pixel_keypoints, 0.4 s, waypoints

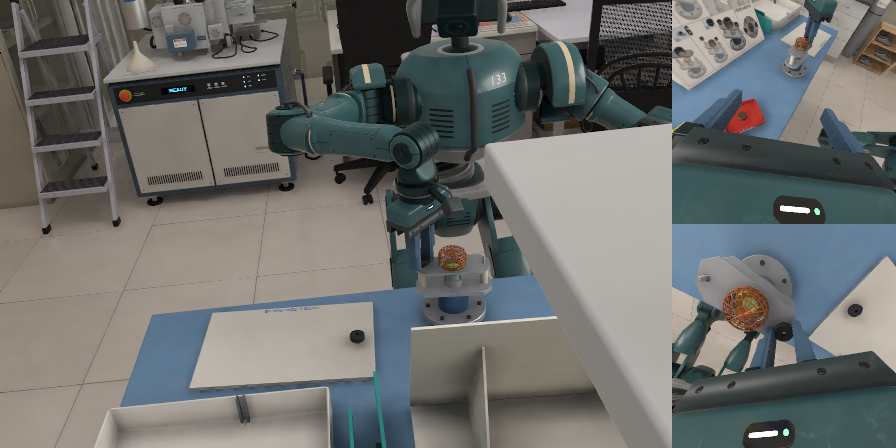R 145 59 1118, 11 86 50, -69 43 -59, 24. L 516 -99 1135, -75 65 -6, -39 -38 84, 110. Camera 719, -10 -87 -48

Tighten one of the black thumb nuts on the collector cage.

R580457500595550484573551514 L845346500
